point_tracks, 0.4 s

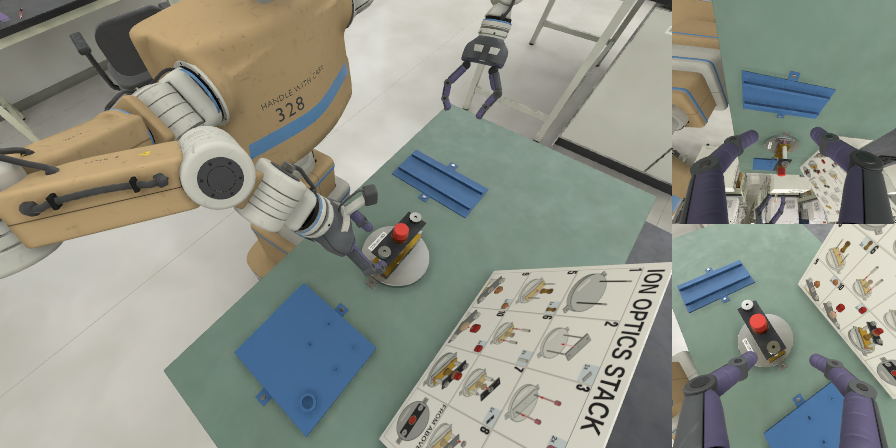R 65 37 534, 61 30 74, 23 82 -52, 60, tips 0 -39 146, 0 38 147. L 308 -278 734, -18 84 51, 89 36 -27, 60, tips 0 39 146, 0 -38 146. Base. Camera 663, -5 -53 -85
0: (329.5, 223.4, 0.445)
1: (365.7, 225.1, 0.555)
2: (379.1, 264.3, 0.513)
3: (0.000, -0.039, 0.146)
4: (0.000, 0.038, 0.147)
10: (484.8, 51.1, 0.673)
11: (480.1, 111.7, 0.723)
12: (446.6, 103.2, 0.745)
13: (0.000, 0.039, 0.146)
14: (0.000, -0.038, 0.146)
base: (0.000, 0.000, 0.000)

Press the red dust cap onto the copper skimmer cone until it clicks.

done
